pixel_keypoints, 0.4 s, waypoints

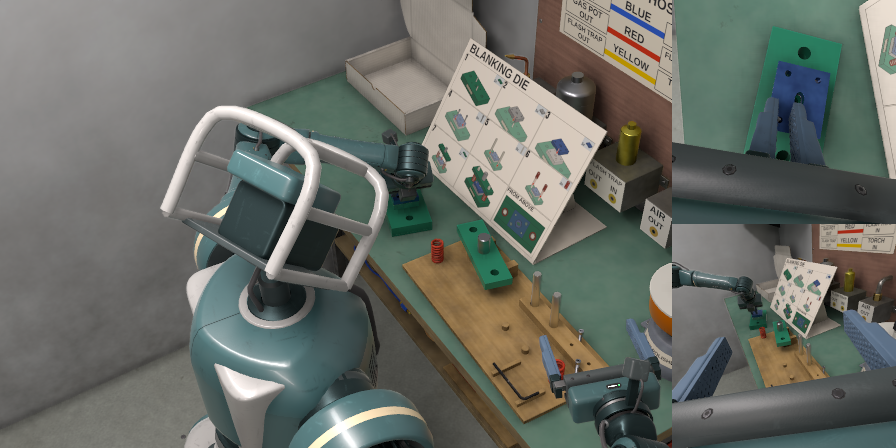R 350 158 1176, -7 -62 78, 98 -20 -7, 110. L 136 -73 1850, -5 23 97, 98 -17 9, 13. Base. Camera 1275, -9 -73 -67

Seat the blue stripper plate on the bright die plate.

R778765503703677503796652503 L569433505568452505551455504 B500500500
